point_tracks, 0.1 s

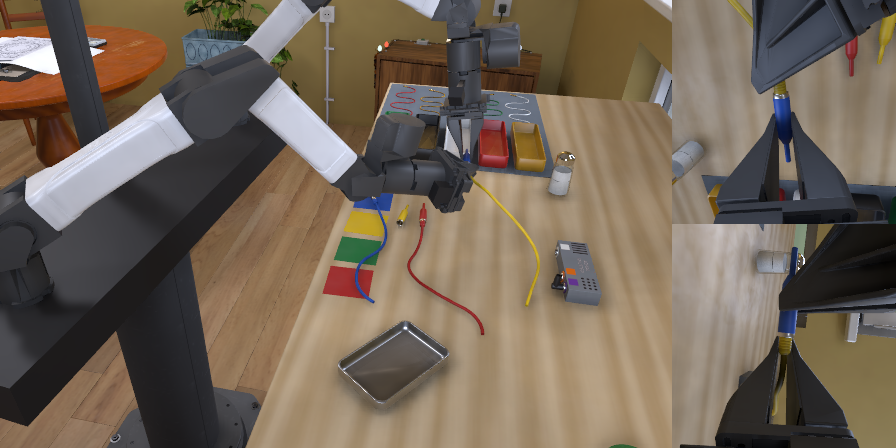R 236 -96 952, 94 4 35, 24 -80 -55, 8. L 234 -123 980, 13 91 40, -96 2 27, 12. Camera 541, 1 -84 -55
0: (408.8, 162.7, 0.910)
1: (467.0, 174.9, 0.960)
2: (472.9, 161.3, 0.945)
10: (462.8, 87.3, 0.931)
11: (456.3, 155.0, 0.984)
12: (474.6, 154.0, 0.975)

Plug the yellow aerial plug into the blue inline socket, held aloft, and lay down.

0: (409.4, 163.0, 0.909)
1: (468.5, 173.4, 0.956)
2: (472.8, 163.5, 0.945)
10: (463.2, 87.5, 0.930)
11: (459.9, 155.2, 0.981)
12: (472.4, 154.5, 0.975)
